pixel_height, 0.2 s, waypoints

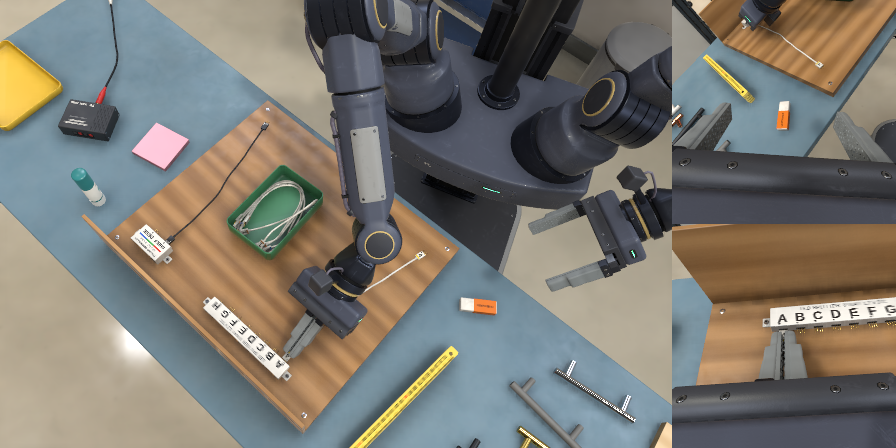R -30 853 182, -54 58 -61, -75 0 66, 2. L 351 748 305, -80 57 -18, 7 39 92, 110. Camera 870, 4 91 42, 100 -4 0

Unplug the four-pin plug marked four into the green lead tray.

R298341019500500500502 L546252122500500500500
